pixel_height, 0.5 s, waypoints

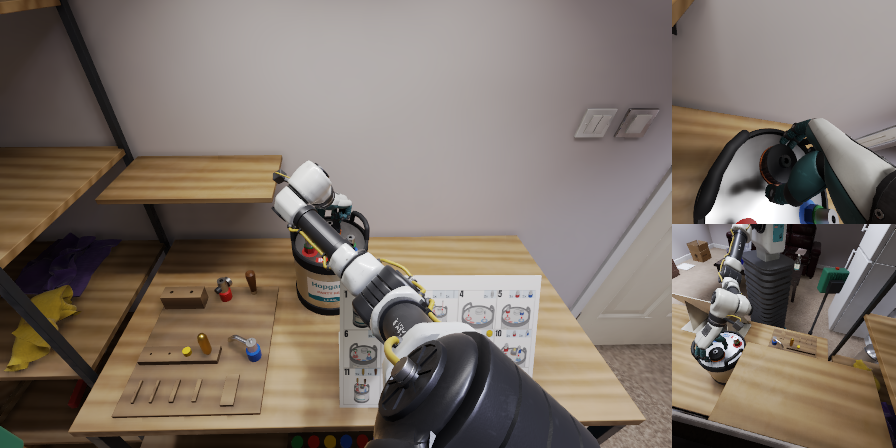R -18 559 701, -2 100 -1, 50 2 87, 62, tips 15 8 125, 23 85 125, 6 85 126, -10 40 66, -21 40 59. Base. Head -56 38. Camera 772, 0 62 79, 100 0 0

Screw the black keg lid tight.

R329225213500500500492t500504500i501495500m500495500r500499500l500500500 B500500500
